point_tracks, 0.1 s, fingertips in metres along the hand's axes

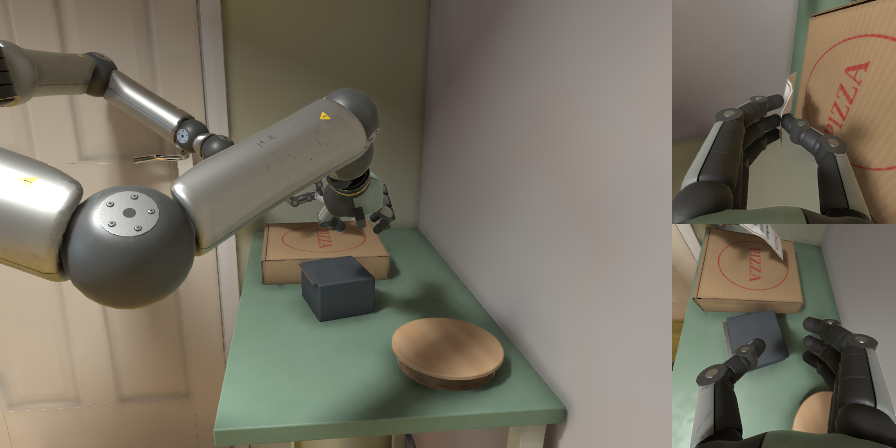R 37 -6 854, 11 38 92, 97 -26 -1, 43, tips 0 -31 145, 23 30 146, 0 30 147, -23 30 147. L -46 -72 1127, 90 36 22, -41 88 23, 0, tips 0 5 143, 23 -9 147, 0 -10 143, -23 -10 147. Base. Camera 440, 0 -95 -30
0: (350.8, 188.6, 0.744)
1: (339.0, 224.0, 0.854)
2: (373.9, 214.7, 0.853)
3 thumb: (0.000, -0.031, 0.145)
4 index: (0.023, 0.030, 0.146)
5 middle: (0.000, 0.030, 0.147)
6 ring: (-0.023, 0.030, 0.147)
10: (266.7, 171.6, 1.101)
11: (313.5, 195.6, 1.130)
12: (317.0, 187.9, 1.125)
13 thumb: (0.000, 0.005, 0.143)
14 index: (0.023, -0.009, 0.147)
15 middle: (0.000, -0.010, 0.143)
16 ring: (-0.023, -0.010, 0.147)
base: (0.000, 0.000, 0.000)

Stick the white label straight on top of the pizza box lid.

0: (350.6, 188.3, 0.744)
1: (338.6, 223.7, 0.854)
2: (373.8, 214.4, 0.853)
6 ring: (-0.023, 0.029, 0.146)
10: (267.0, 170.7, 1.105)
11: (313.7, 194.8, 1.133)
12: (317.2, 187.0, 1.129)
13 thumb: (0.000, 0.002, 0.142)
15 middle: (0.000, -0.004, 0.141)
16 ring: (-0.023, -0.009, 0.147)
base: (0.000, 0.000, 0.001)
